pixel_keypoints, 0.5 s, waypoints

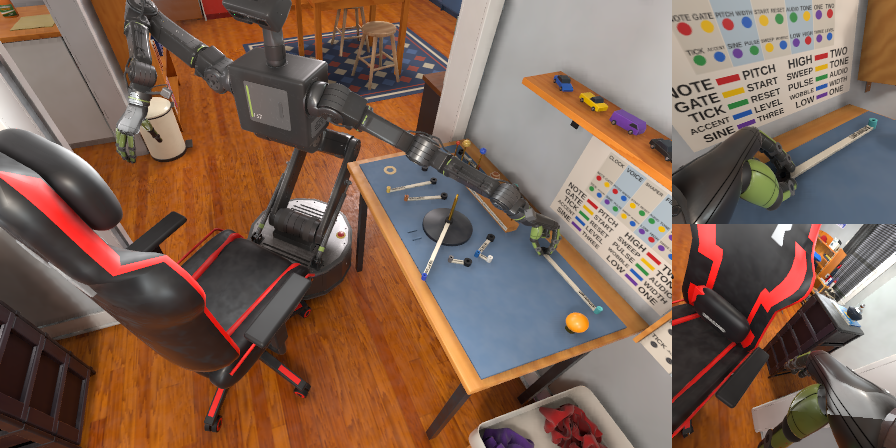R -607 -239 1159, 0 67 74, -44 66 -60, 96, tips 15 -12 123, 21 106 124, 4 106 125, -13 107 122, -28 104 102. L 639 80 1109, 23 91 34, -97 23 4, 11, tips 15 -31 124, 23 -52 125, 6 -63 125, -10 -40 61, -20 -39 55. Base. Camera 1604, -1 -67 -74

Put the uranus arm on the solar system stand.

R294337500t500500500 L700486496697541495704539495t500490497i499504498m500508497r500500496l500499497 B500500500
